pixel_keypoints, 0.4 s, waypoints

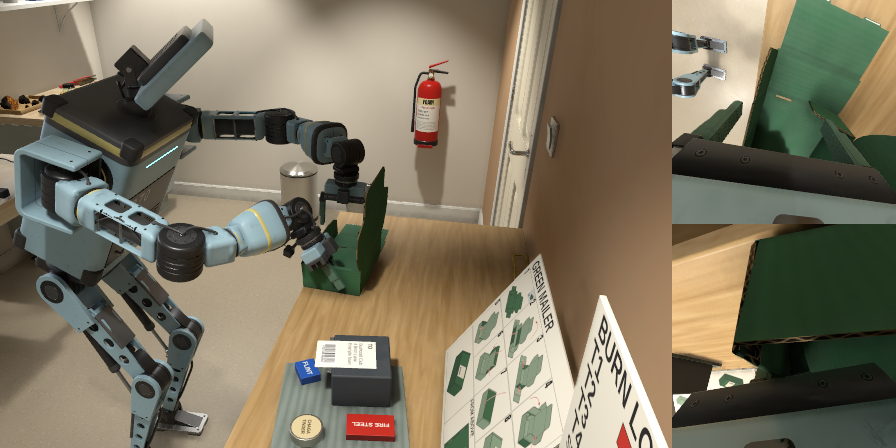R 12 147 1342, 55 82 14, 26 -33 91, 14. L 21 -4 1524, -5 90 44, 98 12 -15, 110. Base. Camera 1605, 0 -89 -45

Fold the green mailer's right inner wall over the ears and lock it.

R477528501502589503505583498 L506439501528501500483495502 B500500500
